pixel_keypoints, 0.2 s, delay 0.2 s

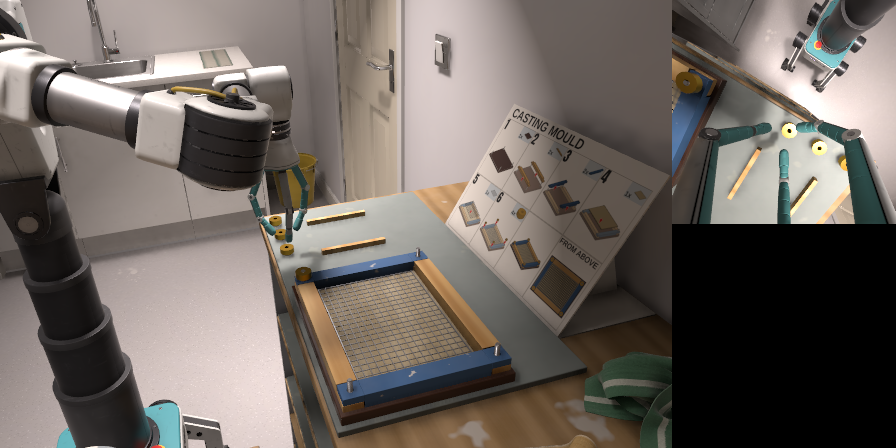R -103 14 1135, 5 89 46, -29 -43 86, 43, tips 0 -28 199, 24 14 200, -24 14 199. Base. Camera 1459, -6 -88 -47

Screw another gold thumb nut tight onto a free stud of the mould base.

R442430512456519513441500511t500500500i500500500m500500500 B500500500
